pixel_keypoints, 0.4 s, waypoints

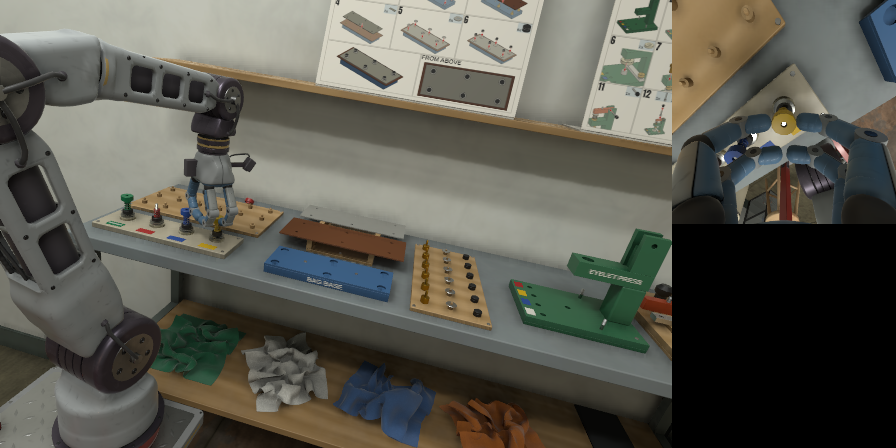R -259 -1 820, -16 92 36, 64 37 -67, 24, tips 18 -20 131, 18 20 131, -18 10 127, -18 -10 127. Base. Camera 379, 15 -92 -36

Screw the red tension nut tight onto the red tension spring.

R380390512373467520386481517t500496500i500504498m500512502r500488503 B500500500
